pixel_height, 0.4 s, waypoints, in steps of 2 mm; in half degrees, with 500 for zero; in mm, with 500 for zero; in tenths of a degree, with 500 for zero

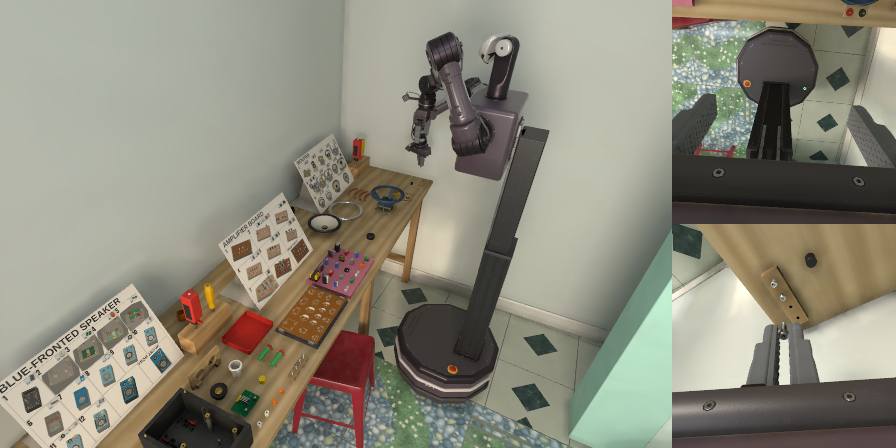R 503 1015 2095, 18 97 15, -63 -1 78, 8. L 373 654 1617, 0 100 0, 48 0 88, 110. Base. Camera 1964, 2 57 82, 100 -3 0

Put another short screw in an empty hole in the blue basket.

R402171477499507500492 L421134655 B500500500
